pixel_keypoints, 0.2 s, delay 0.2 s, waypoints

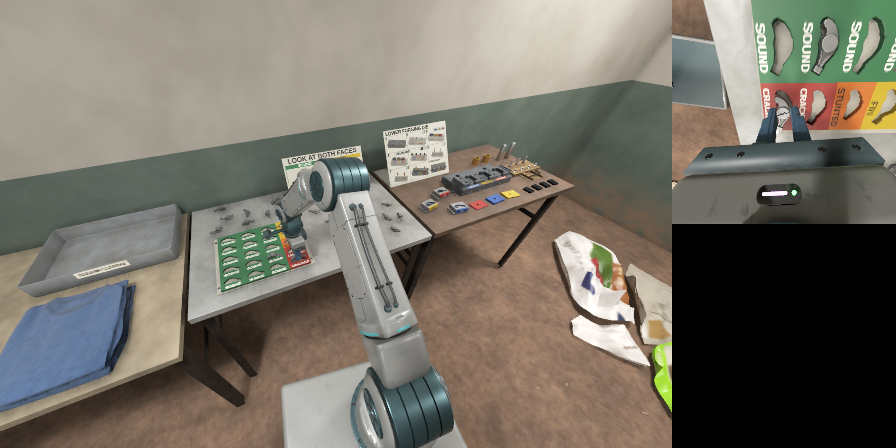R -153 118 916, 0 73 68, -46 -61 65, 19. Base. Camera 756, 0 -73 -68

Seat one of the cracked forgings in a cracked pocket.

R456511502461547509460541495
